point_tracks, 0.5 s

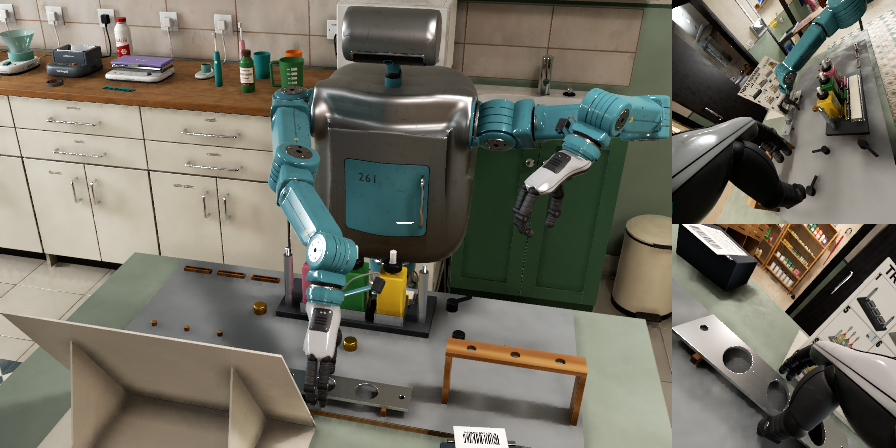R -20 273 1200, 0 89 46, -25 45 -86, 67, tips 15 6 124, 24 88 126, 6 88 126. L 360 1 1245, 0 89 46, 86 -24 45, 43, tips 15 -18 124, 24 -76 125, 6 -76 125. Base. Camera 834, 0 -89 -46
0: (323.0, 324.4, 1.144)
1: (330.0, 365.9, 1.237)
2: (316.4, 398.5, 1.162)
3: (0.015, 0.006, 0.124)
4: (0.024, 0.088, 0.126)
5: (0.006, 0.088, 0.126)
10: (546.4, 161.1, 1.189)
11: (549.7, 219.3, 1.259)
12: (524.0, 227.8, 1.231)
13: (0.015, -0.018, 0.124)
14: (0.024, -0.076, 0.125)
15: (0.006, -0.076, 0.125)
base: (0.000, 0.000, 0.000)

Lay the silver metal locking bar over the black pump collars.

0: (323.0, 324.9, 1.145)
1: (327.6, 372.3, 1.223)
2: (319.2, 392.3, 1.177)
3: (0.017, 0.041, 0.118)
4: (0.023, 0.067, 0.123)
5: (0.006, 0.065, 0.122)
10: (546.3, 161.1, 1.189)
11: (549.5, 219.4, 1.259)
12: (524.0, 227.7, 1.231)
13: (0.015, -0.018, 0.125)
